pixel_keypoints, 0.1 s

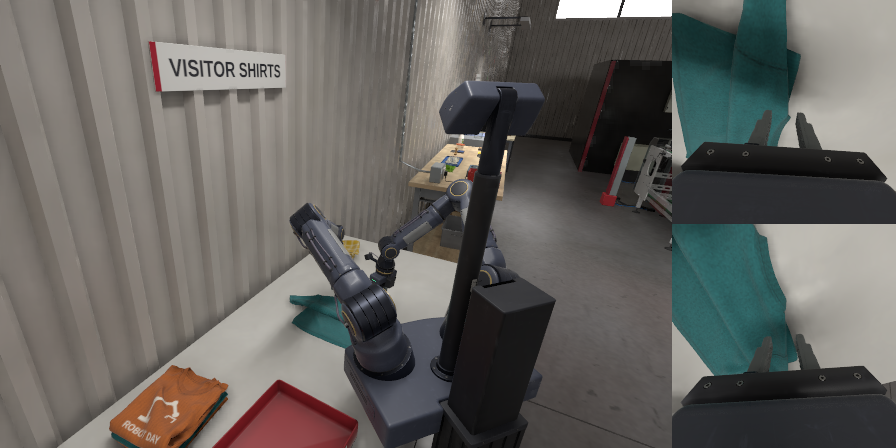R 165 288 1391, -11 90 41, 70 -23 68, 34. L -3 245 1470, 3 94 35, 27 -35 90, 34. Base. Camera 889, 4 -92 -39

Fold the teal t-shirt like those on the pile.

R546570502536614502545606503 L498550500501584500497594500
